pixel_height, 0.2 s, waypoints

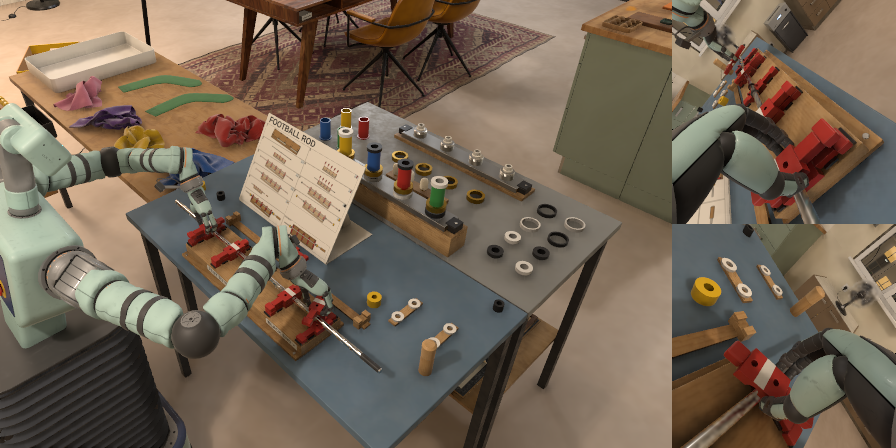R -44 1010 910, 0 100 0, 89 0 -46, 28, tips 12 18 104, 18 58 106, 3 59 105. L -375 1025 1225, 0 100 0, -69 0 72, 28, tips 12 -18 104, 17 -58 105, 3 -59 105. Base. Camera 1089, 0 64 77, 100 0 0

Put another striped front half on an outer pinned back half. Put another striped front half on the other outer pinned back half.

R316312072499518500485t500510498i499493498m500497499 L204226064500500500485t502489498i500508498m500503499 B500500500
